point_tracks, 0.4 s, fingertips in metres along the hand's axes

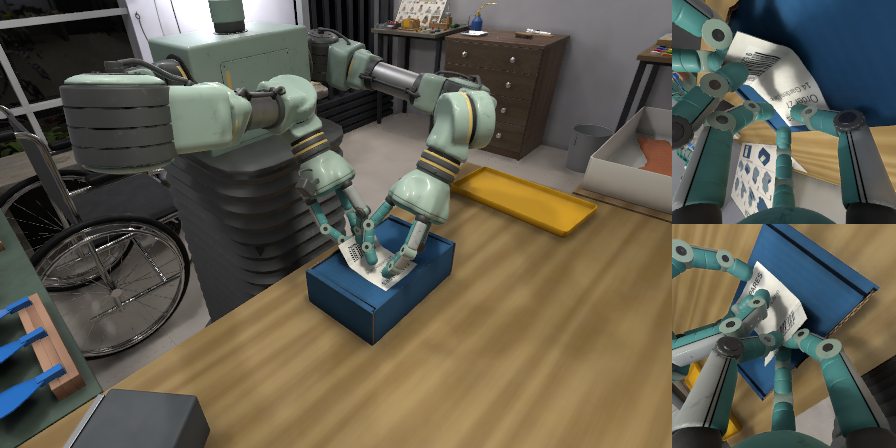R 33 24 659, 45 88 15, -60 17 78, 0, tips 0 -9 144, 5 2 145, -4 1 146. L 77 61 613, -44 88 20, 70 20 68, 23, tips 0 16 144, 16 -11 146, -19 -11 147. Base. Camera 485, -5 -83 -56
0: (322.3, 172.0, 0.641)
1: (358.8, 236.4, 0.651)
2: (351.1, 238.1, 0.667)
3 thumb: (0.000, -0.009, 0.144)
4 index: (0.005, 0.002, 0.145)
5 middle: (-0.004, 0.001, 0.146)
10: (422.4, 193.0, 0.589)
11: (393.2, 264.2, 0.627)
12: (376.1, 260.6, 0.598)
13 thumb: (0.000, 0.016, 0.144)
14 index: (0.016, -0.011, 0.146)
15 middle: (-0.019, -0.011, 0.147)
base: (0.000, 0.000, 0.000)

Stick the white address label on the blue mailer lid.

0: (323.2, 172.5, 0.641)
1: (359.6, 236.9, 0.652)
2: (351.8, 238.5, 0.667)
3 thumb: (0.000, -0.012, 0.144)
4 index: (0.007, 0.003, 0.146)
5 middle: (-0.005, 0.002, 0.147)
10: (420.2, 194.5, 0.592)
11: (394.3, 265.8, 0.635)
12: (371.5, 261.3, 0.597)
13 thumb: (0.000, 0.029, 0.149)
14 index: (0.023, -0.013, 0.148)
